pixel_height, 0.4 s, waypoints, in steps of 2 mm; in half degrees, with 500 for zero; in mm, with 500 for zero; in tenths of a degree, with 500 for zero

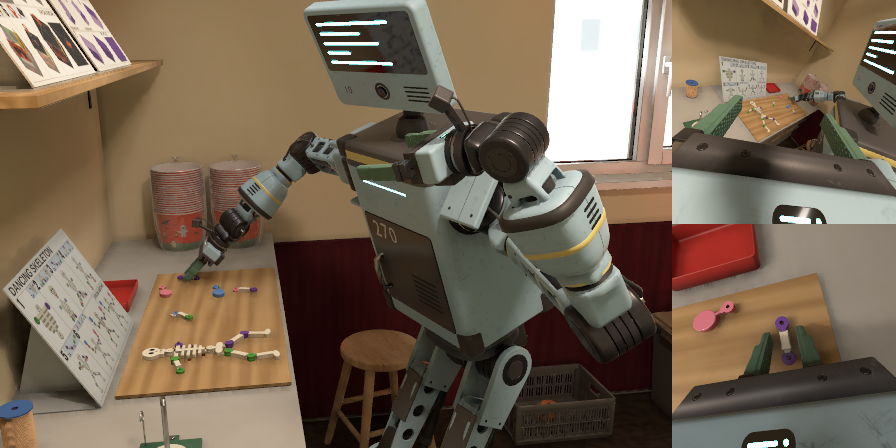R -452 681 1910, -68 72 -10, -15 0 99, 33. L 79 174 1000, -70 16 70, 65 -27 71, 110. Base. Camera 1528, 0 27 96, 100 2 0

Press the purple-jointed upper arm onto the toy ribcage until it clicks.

R188274423501500501467 L389156676500500500500 B500500500
